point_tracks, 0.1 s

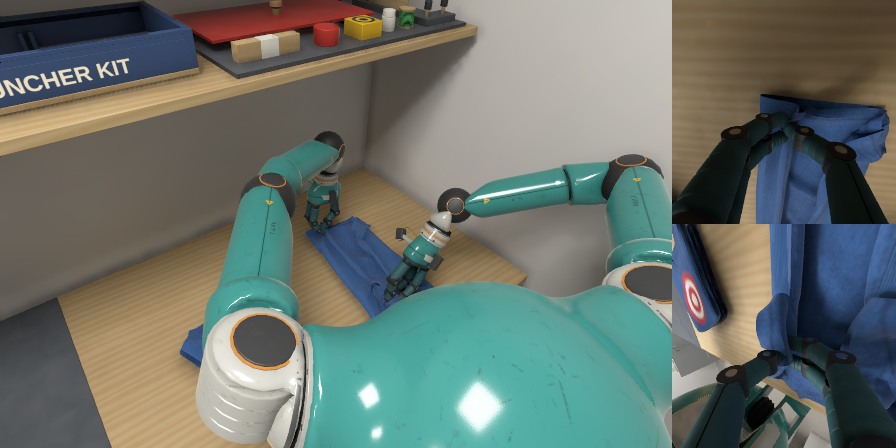R 122 155 882, -52 82 23, 63 19 75, 0, tips 0 -5 146, 12 8 146, -12 8 146. L -39 7 1068, -9 78 62, 82 -29 49, 0, tips 0 8 146, 12 -3 147, -12 -2 146. Base. Camera 738, 3 -76 -65
0: (422.6, 249.6, 0.855)
1: (388.8, 293.9, 0.875)
2: (393.6, 294.4, 0.890)
3: (0.000, -0.005, 0.146)
4: (0.012, 0.008, 0.146)
5: (-0.012, 0.008, 0.146)
10: (323.7, 187.9, 0.994)
11: (323.4, 224.6, 1.073)
12: (317.1, 226.8, 1.064)
13: (0.000, 0.008, 0.146)
14: (0.012, -0.003, 0.147)
15: (-0.012, -0.002, 0.146)
base: (0.000, 0.000, 0.000)

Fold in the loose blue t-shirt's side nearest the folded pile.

0: (422.9, 249.1, 0.856)
1: (389.1, 293.3, 0.877)
2: (394.0, 293.9, 0.892)
3: (0.000, 0.027, 0.124)
4: (0.012, -0.016, 0.133)
5: (-0.012, -0.016, 0.133)
10: (323.2, 186.4, 0.990)
11: (322.9, 223.3, 1.069)
12: (316.5, 225.6, 1.060)
13: (0.000, -0.024, 0.125)
14: (0.012, 0.023, 0.131)
15: (-0.012, 0.021, 0.132)
